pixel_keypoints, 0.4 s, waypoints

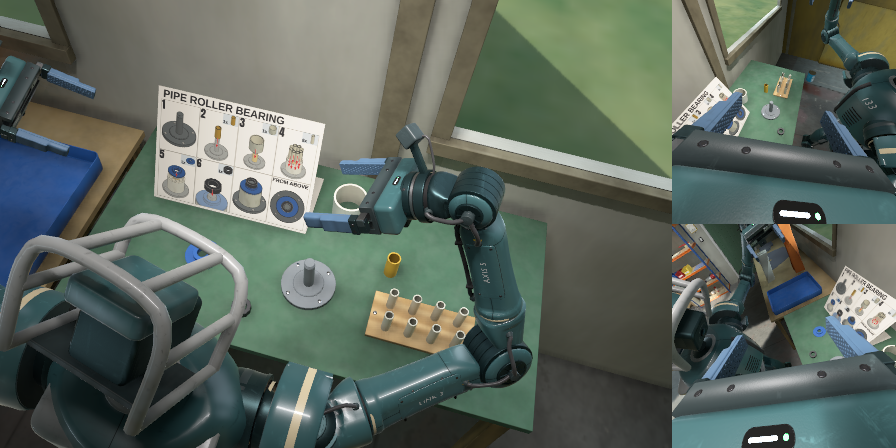R -5 -45 813, -86 -6 50, 41 -66 63, 110. L -422 -169 919, 88 33 33, -14 86 -49, 110. Base. Camera 1262, 7 -55 -83

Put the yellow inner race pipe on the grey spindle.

R571425635484433647532380629 L160297500 B500500500
